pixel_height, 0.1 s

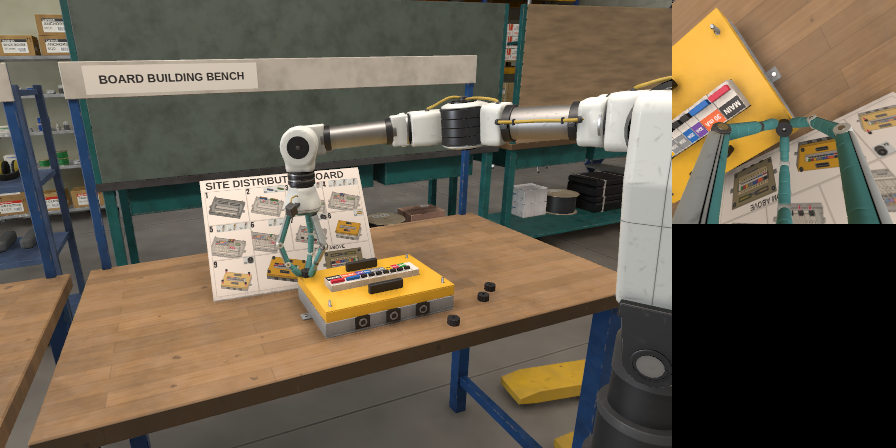R -83 421 967, 0 100 0, -74 0 67, 20, tips 0 -16 199, 15 8 199, -14 9 199. Base. Camera 497, -1 30 95, 100 3 0

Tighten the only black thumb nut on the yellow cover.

R305269076500569500485t500518493i478489490m520486491 B500500500
